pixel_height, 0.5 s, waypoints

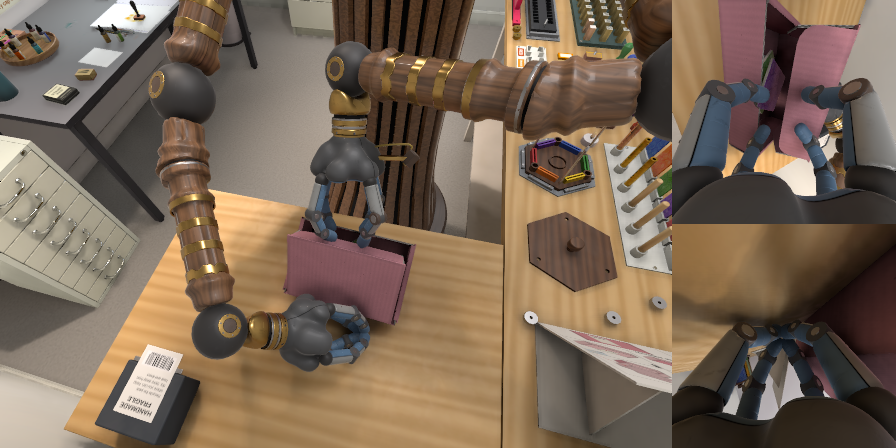R 9 700 179, 76 63 15, 51 -72 46, 4, tips 0 -15 180, 11 -6 177, -1 8 177, -12 -2 178. L -11 566 334, -6 80 -59, 64 -43 -64, 72, tips 0 46 177, 43 3 177, 0 -46 179, -36 2 172. Base. Camera 728, -5 85 53, 100 5 0

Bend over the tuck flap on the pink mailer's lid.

R358331027500500500496t500505497i500507499m501500500r503502498 L345232161500500500444t500477492i470497488m500532486r523498493 B500499500
